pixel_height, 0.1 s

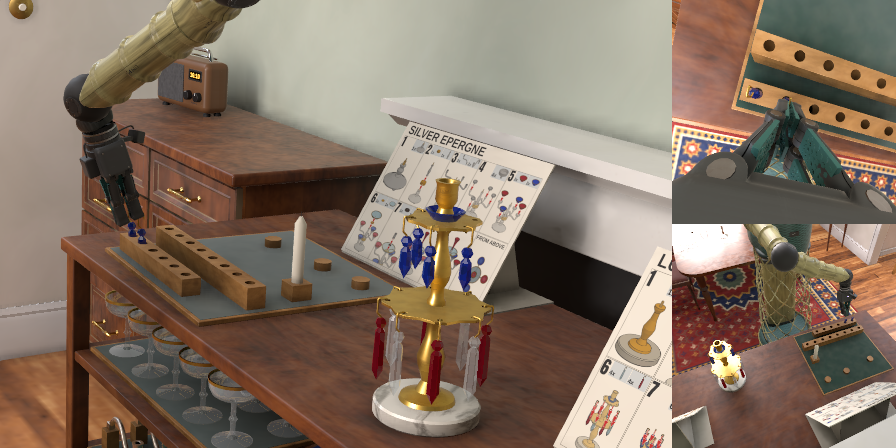R -351 554 2020, 29 94 18, 51 0 -86, 2. Base. Camera 657, 2 26 96, 100 -7 0

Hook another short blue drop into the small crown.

R127203121500500500498 B500500500
